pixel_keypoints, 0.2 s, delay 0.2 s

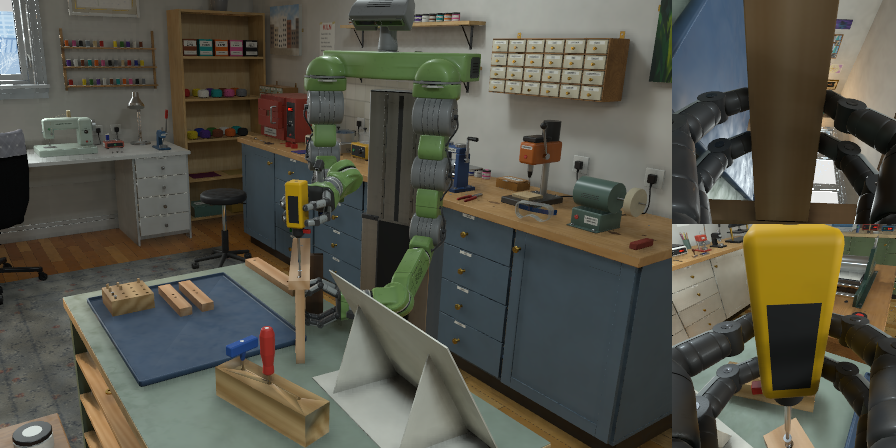R -87 -23 1411, -44 40 -80, -89 -12 43, 34, tips 19 -22 143, 18 28 146, -18 28 145, -18 -22 143. L -88 210 1610, -100 3 -8, 0 -96 -29, 42, tips 18 31 144, 18 -28 144, -18 -28 144, -18 30 145. Base. Camera 747, 2 -96 -28

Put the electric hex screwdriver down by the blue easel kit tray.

R485463501469493504454490500t500543472i500437450m500439453r500556456 L511614500466605501466630499t500451472i503559455m503559461r503438455 B500500500
